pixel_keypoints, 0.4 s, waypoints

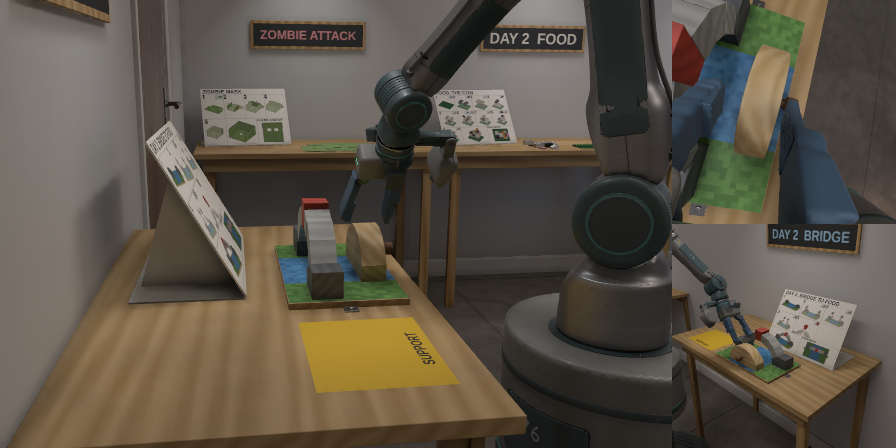R 85 -20 1234, -8 69 72, 99 -2 13, 59. Camera 385, 1 -97 -23

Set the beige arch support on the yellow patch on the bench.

R549439531519510529560509529
